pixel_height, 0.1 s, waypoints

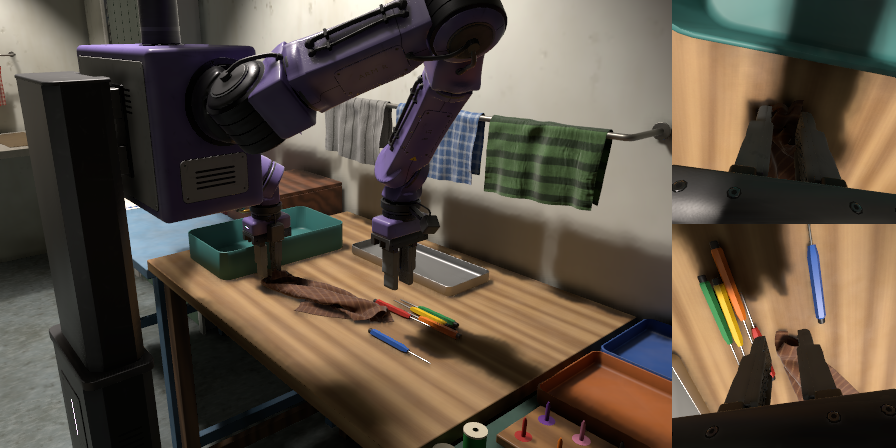R 110 433 971, 0 100 0, -79 0 -61, 27. L -153 501 1188, 0 100 1, 80 -1 61, 24. Base. Camera 536, 0 32 95, 100 1 0

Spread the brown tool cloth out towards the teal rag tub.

R398279103500500499500 L268265039498500499504 B500500500
